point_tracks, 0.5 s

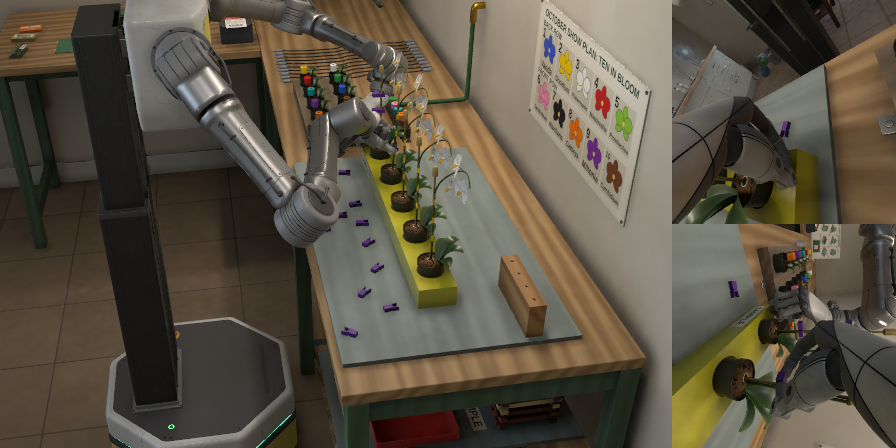R 140 -190 2147, 70 49 52, -24 -53 82, 0, tips 18 41 121, 20 64 123, 7 49 68, -11 47 60. L 85 -214 2347, 15 90 40, 78 -36 52, 0, tips 19 -46 120, 20 -55 121, 7 -49 68, -11 -47 60. Base. Camera 1163, -2 -84 -54
0: (357.9, 121.4, 2.085)
1: (391.7, 149.4, 2.139)
2: (389.3, 145.8, 2.156)
3: (0.018, 0.041, 0.121)
4: (0.020, 0.064, 0.123)
5: (0.007, 0.049, 0.068)
6: (-0.011, 0.047, 0.060)
10: (359.7, 103.5, 2.299)
11: (368.7, 144.1, 2.352)
12: (363.2, 146.4, 2.342)
13: (0.019, -0.046, 0.120)
14: (0.020, -0.055, 0.121)
15: (0.007, -0.049, 0.068)
16: (-0.011, -0.047, 0.060)
base: (0.000, 0.000, 0.000)

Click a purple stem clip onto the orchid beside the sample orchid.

0: (352.0, 122.4, 2.083)
1: (386.0, 150.5, 2.138)
2: (383.7, 146.9, 2.154)
3: (0.021, 0.064, 0.110)
4: (0.023, 0.043, 0.112)
5: (0.007, 0.049, 0.067)
6: (-0.011, 0.046, 0.060)
10: (359.9, 106.5, 2.305)
11: (368.7, 147.0, 2.359)
12: (363.2, 149.3, 2.348)
13: (0.022, -0.073, 0.107)
14: (0.025, -0.032, 0.106)
15: (0.007, -0.048, 0.068)
